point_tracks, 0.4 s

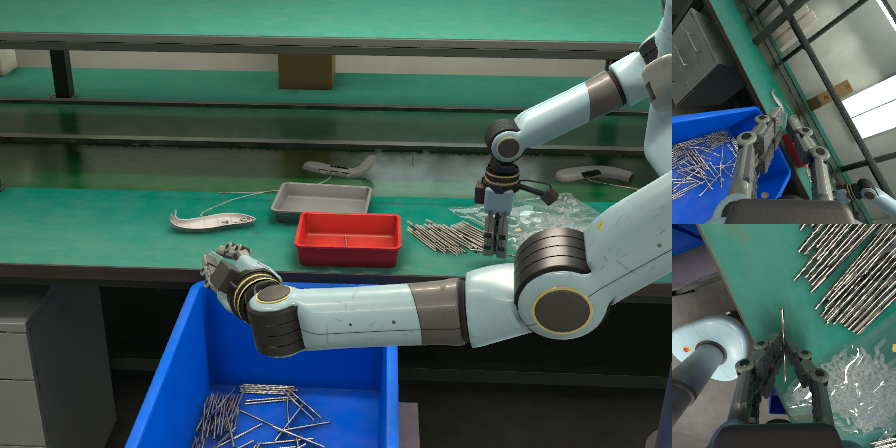R 312 52 1713, 0 89 45, 30 -43 85, 5. L -159 48 1212, -41 -28 87, 51 -86 -3, 6. Camera 822, 0 -90 -43
0: (499.5, 193.9, 1.659)
1: (493.6, 252.7, 1.702)
2: (495.5, 246.8, 1.723)
10: (248.2, 287.6, 1.108)
11: (224.6, 249.7, 1.212)
12: (215.1, 265.7, 1.213)

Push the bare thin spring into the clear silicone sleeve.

0: (475.2, 174.5, 1.636)
1: (463.1, 234.3, 1.678)
2: (465.7, 228.7, 1.701)
10: (248.2, 287.7, 1.108)
11: (223.5, 251.6, 1.212)
12: (216.1, 264.0, 1.212)
